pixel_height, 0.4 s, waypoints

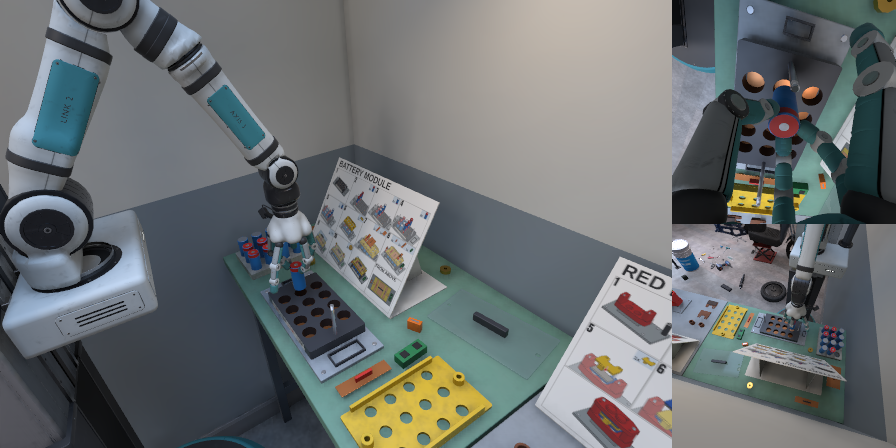R -152 534 756, 0 100 1, 99 0 -15, 26, tips 0 -21 146, 90 -29 145, 13 17 146, -13 16 146, -90 -29 145. Base. Camera 656, -5 49 87, 100 10 0

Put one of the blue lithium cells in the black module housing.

R295266117500500500486t500517491i500500500m490488492r510488492l500500500
